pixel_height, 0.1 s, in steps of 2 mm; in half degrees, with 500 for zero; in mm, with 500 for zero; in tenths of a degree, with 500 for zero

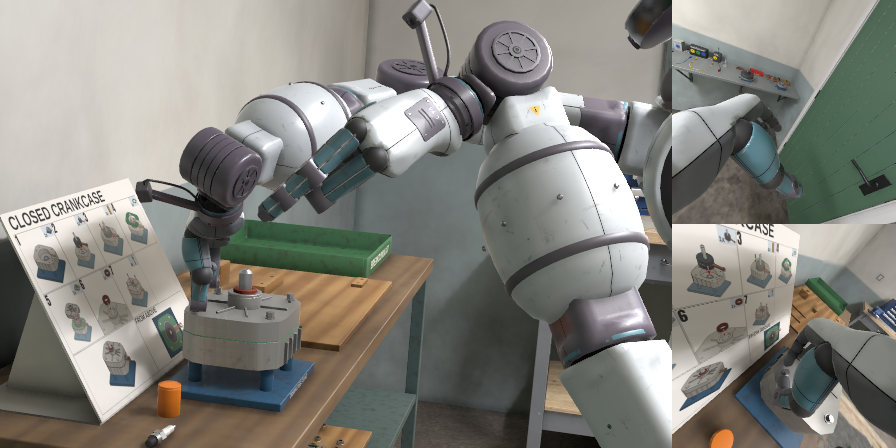R -171 398 1500, 1 100 0, -11 0 99, 10, tips 26 36 133, 26 79 136, 9 55 84. L -34 148 998, -78 61 14, 14 -4 99, 68, tips 21 2 153, 21 -118 155, 9 -54 93. Base. Camera 1380, 1 17 99, 100 -7 0

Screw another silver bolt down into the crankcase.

R198306491500450500499t498501500i500501500m500500507 L289193616500500500499t500499500i500500500m500500500 B500500500
